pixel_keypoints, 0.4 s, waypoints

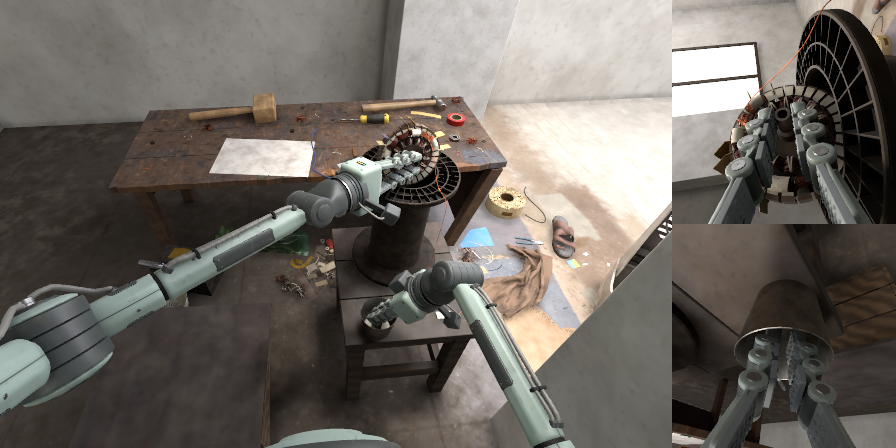R 86 189 754, -41 44 80, -59 54 -60, 8. L 141 -113 690, 74 -37 56, -2 83 56, 15. Camera 1091, 0 -70 -71

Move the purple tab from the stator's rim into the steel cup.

R618553322580571360571590355 L528439500571417494573402506
